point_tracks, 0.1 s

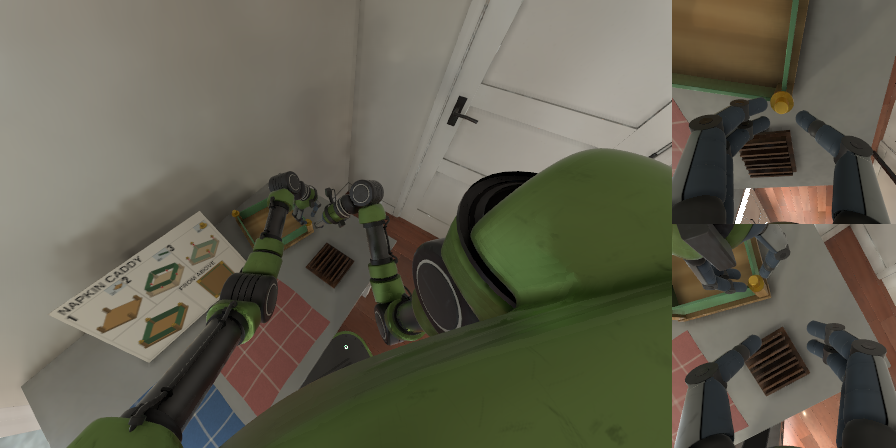R -22 -8 806, -20 22 96, 89 -38 27, 50, tips 0 -34 146, 12 33 147, -12 33 147. L -112 -29 904, -4 57 82, 78 -50 38, 29, tips 0 22 144, 12 -26 146, -12 -23 146. Base. Camera 1656, 0 -54 -84
0: (335.6, 211.8, 0.692)
1: (320.2, 224.5, 0.797)
2: (337.6, 217.2, 0.816)
3: (0.000, -0.034, 0.146)
4: (0.012, 0.033, 0.147)
5: (-0.012, 0.033, 0.147)
10: (305.1, 196.0, 0.805)
11: (312.2, 212.9, 0.913)
12: (302.1, 218.9, 0.895)
13: (0.000, 0.022, 0.144)
14: (0.012, -0.026, 0.146)
15: (-0.012, -0.023, 0.146)
base: (0.000, 0.000, 0.000)

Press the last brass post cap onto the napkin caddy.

0: (335.6, 211.9, 0.692)
1: (320.1, 224.6, 0.797)
2: (337.6, 217.3, 0.816)
3: (0.000, -0.035, 0.146)
4: (0.012, 0.033, 0.146)
5: (-0.012, 0.033, 0.146)
10: (300.9, 198.1, 0.770)
11: (311.1, 214.4, 0.881)
12: (295.7, 222.7, 0.856)
13: (0.000, 0.033, 0.145)
14: (0.012, -0.033, 0.146)
15: (-0.012, -0.033, 0.146)
base: (0.000, 0.000, 0.001)
